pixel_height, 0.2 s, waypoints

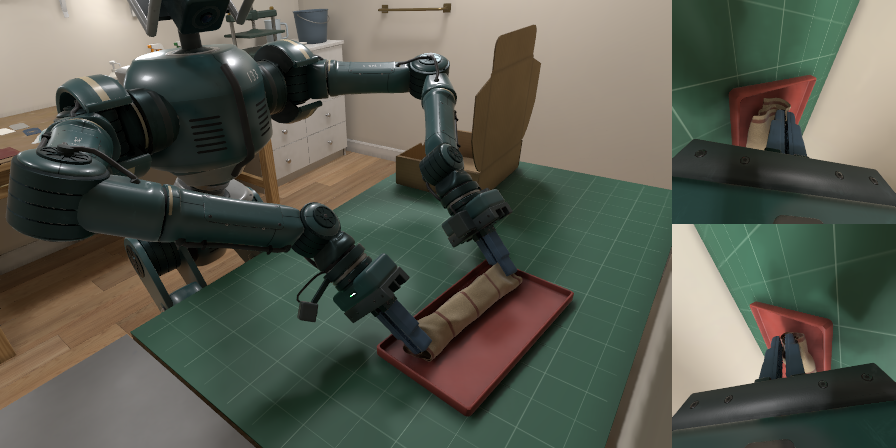R 83 435 435, 65 63 -42, -44 76 47, 6. L 252 432 586, 40 63 -67, 44 -77 -47, 2. Base. Camera 468, -3 49 87, 100 6 0

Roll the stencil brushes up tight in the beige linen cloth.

R412338032500500500499 L499266034501500501498 B500500500
